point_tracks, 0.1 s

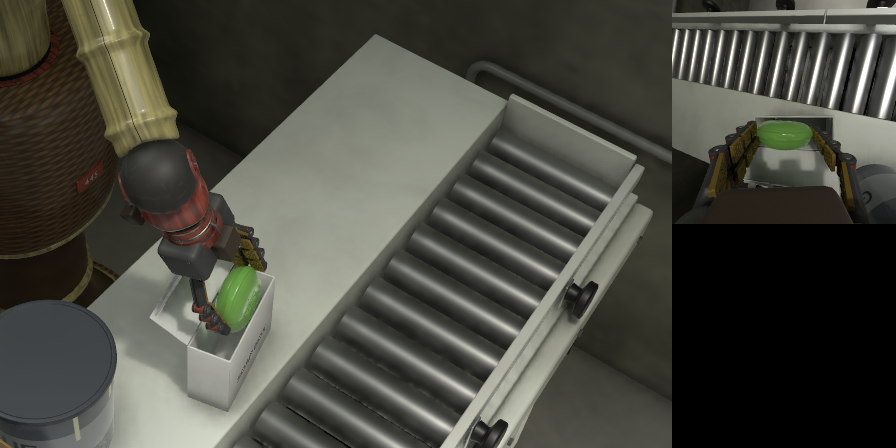R -130 87 1426, 21 50 84, -33 85 -42, 84. Camera 1316, 10 -64 -76
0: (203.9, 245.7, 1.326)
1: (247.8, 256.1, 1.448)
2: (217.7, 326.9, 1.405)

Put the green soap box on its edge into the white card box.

0: (204.4, 258.7, 1.353)
1: (246.1, 271.9, 1.473)
2: (219.7, 334.2, 1.434)
